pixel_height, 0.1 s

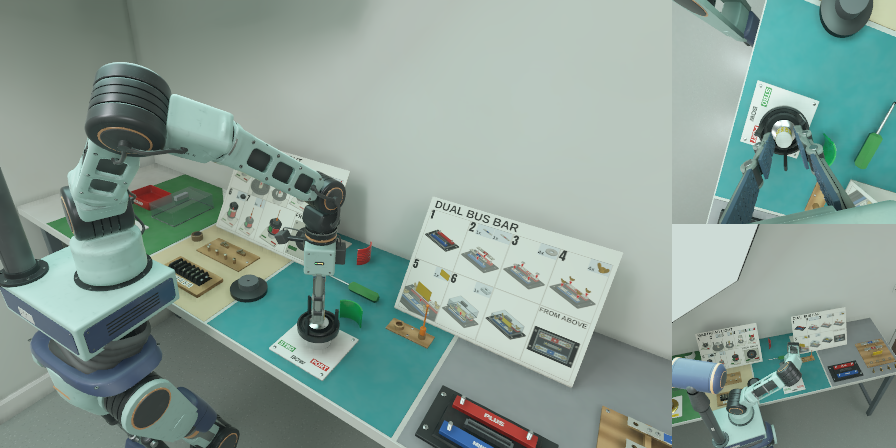R -12 610 709, 0 100 1, 1 -1 100, 35. Base. Camera 712, 2 49 87, 100 -4 0

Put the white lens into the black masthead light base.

R316294132499500500509 B500500500
